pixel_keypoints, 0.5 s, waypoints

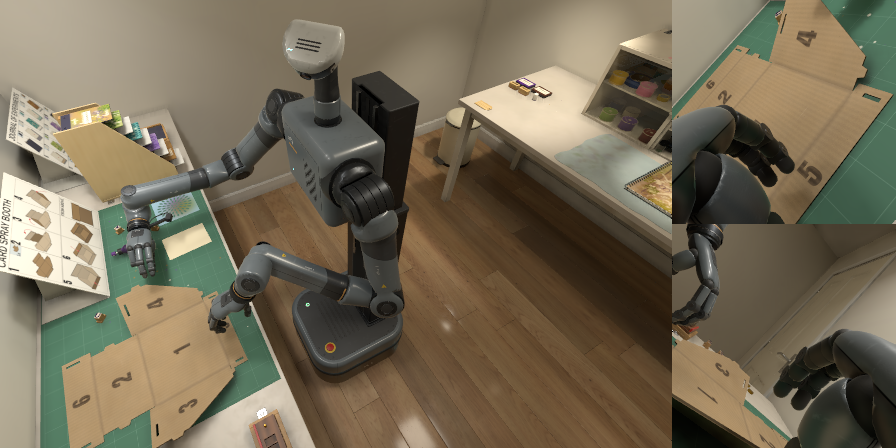R -560 141 1085, 20 98 5, 31 -1 -95, 51, tips 17 13 123, 27 81 125, 6 81 124, -13 40 67. L -282 257 1001, 9 65 76, 97 -23 8, 51, tips 17 -13 124, 27 -81 125, 6 -80 125, -16 -81 121. Base. Camera 1786, -2 -66 -75

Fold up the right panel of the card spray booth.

R306510500316567496313570504t500501500i500500500m500500500r500500500 L384604500409632500387640500t500500500i500500500m500500500r500500500 B539500500
